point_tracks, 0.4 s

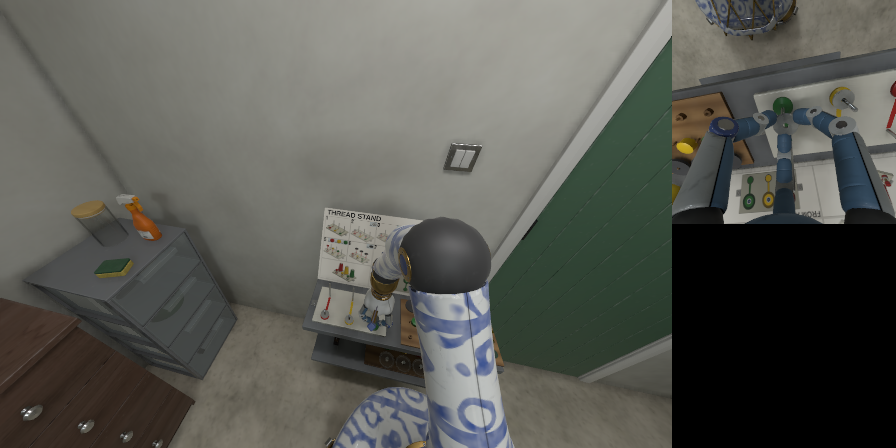R 130 311 740, 0 77 64, -61 -51 61, 22, tips 0 -18 146, 18 10 146, -16 10 145. Base. Camera 784, 0 -76 -65
0: (379.0, 296.8, 0.663)
1: (379.0, 322.0, 0.727)
2: (369.9, 312.2, 0.753)
3: (0.000, -0.018, 0.146)
4: (0.018, 0.010, 0.146)
5: (-0.016, 0.010, 0.145)
base: (0.000, 0.000, 0.000)

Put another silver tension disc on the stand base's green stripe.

0: (380.2, 297.1, 0.663)
1: (378.3, 320.4, 0.732)
2: (372.5, 314.1, 0.749)
3: (0.000, -0.001, 0.137)
4: (-0.002, -0.002, 0.134)
5: (0.003, 0.001, 0.134)
